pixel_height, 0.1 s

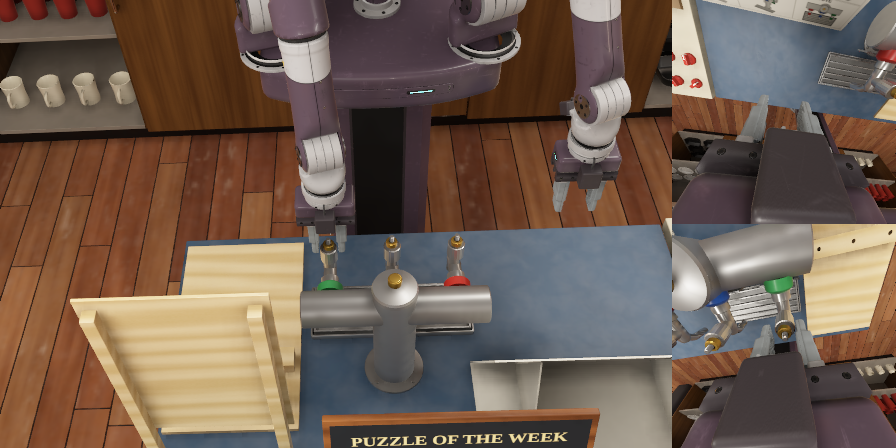R -66 1058 850, 0 100 1, -100 0 0, 33. L 348 1009 883, 0 100 1, -100 0 1, 44. Base. Camera 1326, -4 76 64, 100 5 0

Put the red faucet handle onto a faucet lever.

R325235289500500500515 B500500500
